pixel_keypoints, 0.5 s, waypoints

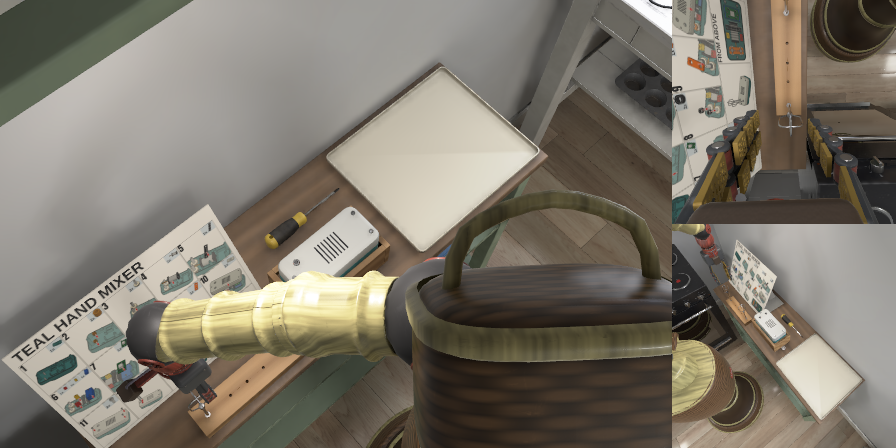R -229 254 1205, 0 40 92, 67 68 -30, 56. Base. Camera 1439, -1 -41 -91

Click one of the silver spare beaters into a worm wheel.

R338732506338730506366782505 B500500500
